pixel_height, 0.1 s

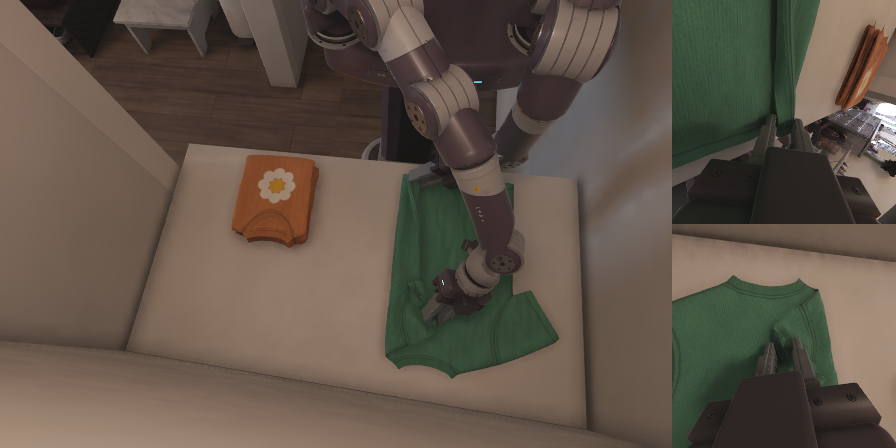R 123 880 113, -44 82 -36, -90 -42 13, 24. L 111 882 426, -69 72 10, -71 -70 11, 24. Base. Camera 916, -9 94 34, 100 9 0

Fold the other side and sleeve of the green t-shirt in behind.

R435314041501501498496 L419177034500500497500 B500500500
